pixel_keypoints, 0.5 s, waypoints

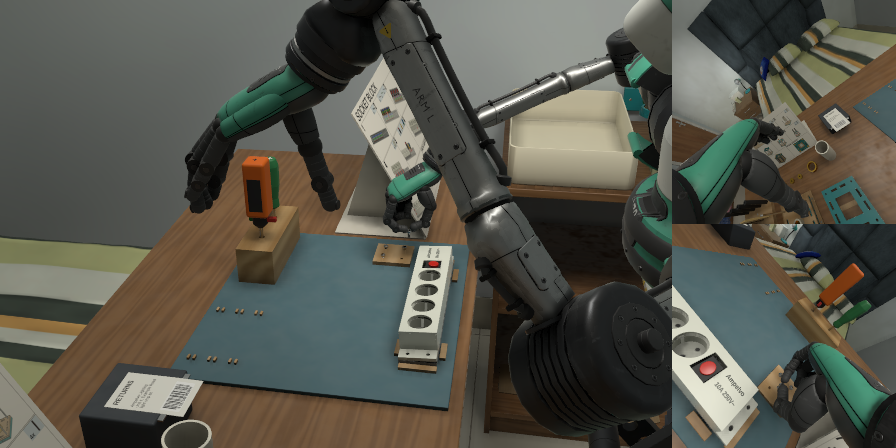R 135 16 1504, 3 89 45, -99 7 -8, 0, tips 18 35 107, 19 54 108, 6 44 67, -10 41 59, -21 41 54. L -63 -27 748, 3 89 46, 98 7 -19, 96, tips 15 12 123, 21 -106 124, 4 -106 125, -13 -107 122, -28 -104 102. Base. Camera 775, -3 -89 -45

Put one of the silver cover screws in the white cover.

R606440491610528490600527494t501504498i501497498m500500500r500500500l501499501 L424270499 B500500500
